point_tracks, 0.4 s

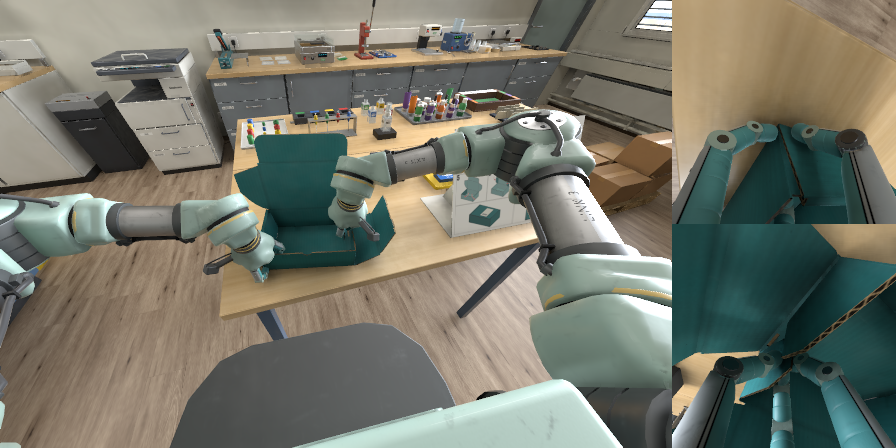R 24 10 635, -5 41 91, -99 11 -10, 0, tips 0 -10 145, 2 5 145, -7 1 145. L -183 103 583, -2 47 88, -89 -41 20, 21, tips 0 18 144, 14 -8 143, -18 -10 144. Base. Head -11 46. Camera 511, 0 -69 -72
0: (347.7, 206.4, 0.526)
1: (346.9, 226.2, 0.636)
2: (339.9, 226.9, 0.634)
3: (0.000, -0.010, 0.145)
4: (0.002, 0.005, 0.145)
5: (-0.007, 0.001, 0.145)
10: (250.0, 245.1, 0.477)
11: (258.3, 259.3, 0.587)
12: (271.2, 266.2, 0.579)
13: (0.000, 0.018, 0.144)
14: (0.014, -0.008, 0.143)
15: (-0.018, -0.010, 0.144)
base: (0.000, 0.000, 0.000)
head: (-0.195, 0.799)

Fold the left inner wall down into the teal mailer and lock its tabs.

0: (347.7, 206.7, 0.527)
1: (351.6, 226.0, 0.639)
2: (335.3, 227.8, 0.634)
3: (0.000, 0.012, 0.131)
4: (-0.023, -0.013, 0.121)
5: (0.022, -0.013, 0.121)
10: (250.1, 244.9, 0.477)
11: (261.2, 260.7, 0.586)
12: (268.3, 264.4, 0.581)
13: (0.000, 0.007, 0.140)
14: (0.001, 0.000, 0.138)
15: (-0.007, -0.003, 0.140)
